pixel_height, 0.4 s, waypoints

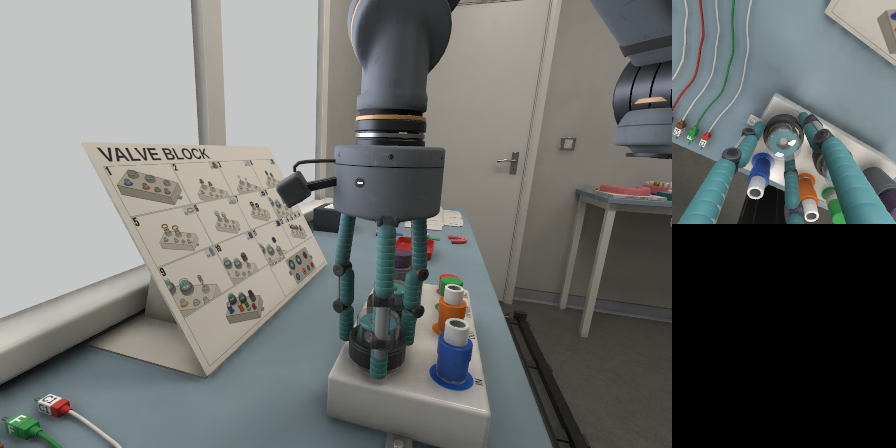R 50 195 314, 1 100 0, -82 1 57, 61. Camera 269, 1 22 97, 100 -3 0

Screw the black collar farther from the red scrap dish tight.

R377338074500502500509
